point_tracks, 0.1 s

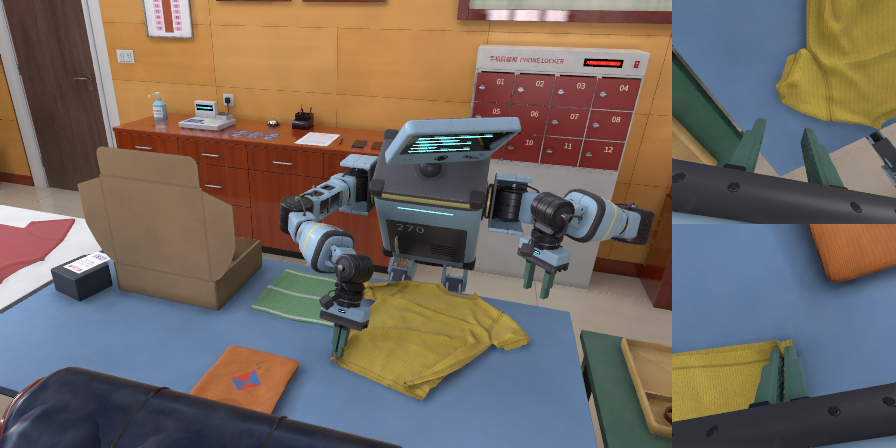R 4 310 1154, -19 98 8, -89 -20 41, 4. L 493 159 1172, -1 92 40, -45 -36 82, 41. Base. Camera 1536, 1 -91 -41
0: (346.1, 303.1, 1.144)
1: (341.1, 352.5, 1.149)
2: (332.3, 349.4, 1.158)
10: (544.1, 243.7, 1.124)
11: (525.5, 281.8, 1.197)
12: (545.2, 293.5, 1.147)
base: (0.000, 0.000, 0.000)

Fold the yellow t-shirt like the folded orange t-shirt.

0: (346.2, 303.1, 1.144)
1: (341.3, 352.5, 1.149)
2: (332.2, 349.3, 1.159)
10: (548.6, 246.0, 1.124)
11: (528.6, 283.8, 1.197)
12: (545.3, 295.9, 1.147)
